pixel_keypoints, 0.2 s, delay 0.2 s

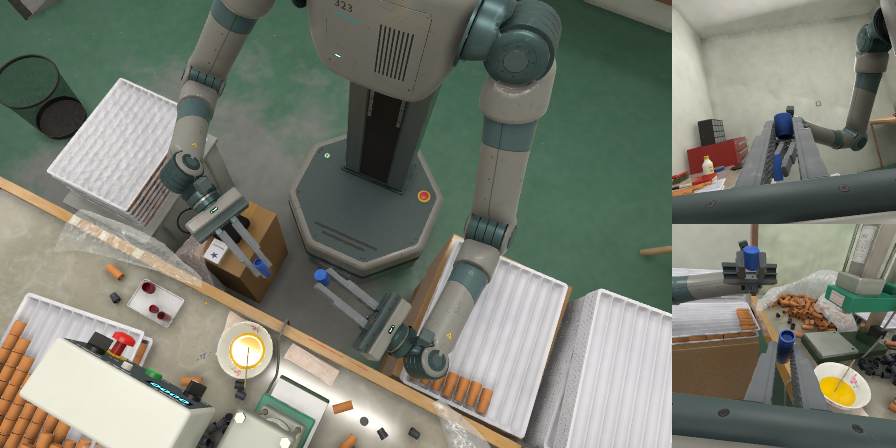R -158 91 993, 64 77 2, -75 63 -22, 18. L -18 110 898, -76 -63 -15, 55 -75 35, 23. Base. Camera 1136, 1 -34 -94

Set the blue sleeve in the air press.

R416500467464552460453570459 L506609517467541498456564500 B500500500
